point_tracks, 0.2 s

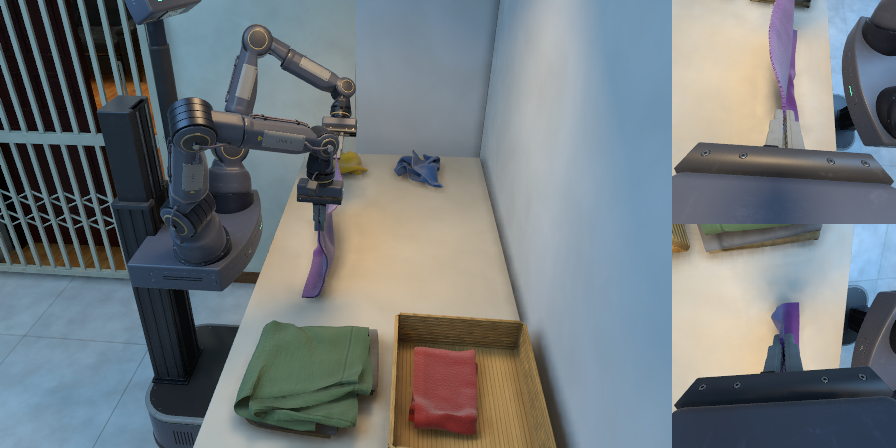R -42 4 1440, -3 89 46, -99 -8 8, 3. L 2 -219 1792, -9 97 -20, -99 -8 8, 3. Base. Camera 973, -1 -85 -52
0: (319.5, 181.5, 1.385)
1: (323.0, 224.9, 1.440)
2: (314.2, 224.2, 1.441)
10: (339.2, 119.0, 1.816)
11: (332.2, 154.0, 1.793)
12: (339.3, 154.5, 1.791)
base: (0.000, 0.000, 0.000)

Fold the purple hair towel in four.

0: (334.4, 191.3, 1.395)
1: (335.5, 233.9, 1.451)
2: (327.8, 233.2, 1.452)
10: (349.9, 126.5, 1.822)
11: (342.5, 161.7, 1.803)
12: (349.3, 162.4, 1.802)
